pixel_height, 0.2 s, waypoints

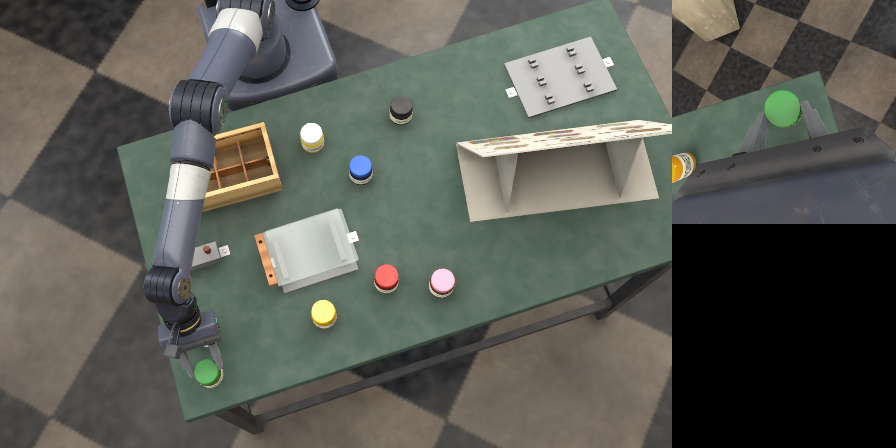R -336 1567 245, 16 83 -53, -96 0 -29, 47. Base. Camera 1652, -4 94 33, 100 5 0

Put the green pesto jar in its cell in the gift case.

R210358087500498496489 B500500500
